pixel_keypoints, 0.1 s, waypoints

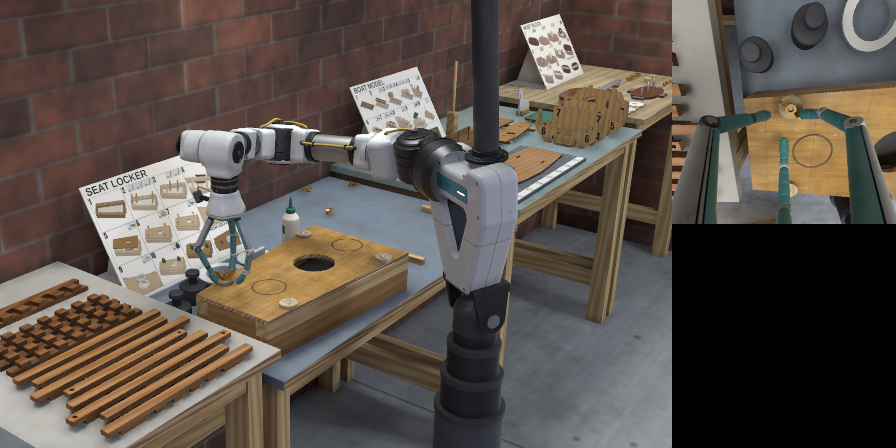R -239 115 1958, -1 93 37, 91 -15 39, 48, tips 0 -30 199, 28 17 200, -26 15 199. Base. Camera 971, 1 -93 -37

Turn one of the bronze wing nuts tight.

R380504495370576505396581484t500500500i495502499m501500500 B500500500
